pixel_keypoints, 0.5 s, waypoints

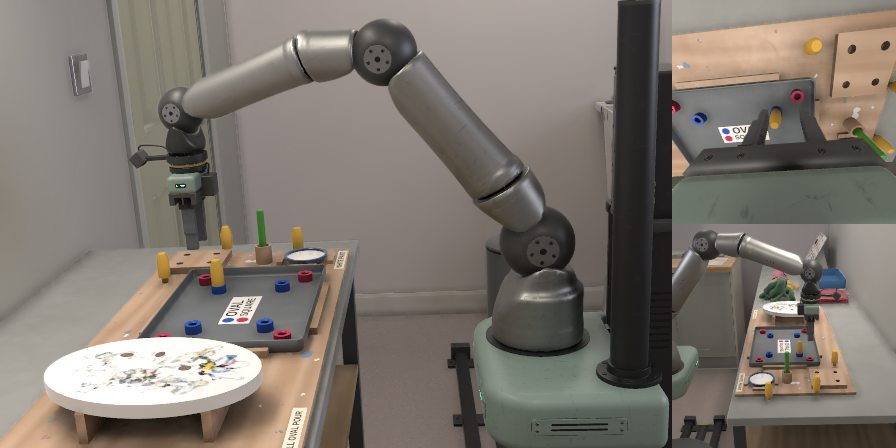R -243 25 1437, 7 96 26, 9 -27 96, 44. Base. Camera 1317, -7 -96 -26

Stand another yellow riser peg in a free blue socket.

R316427543
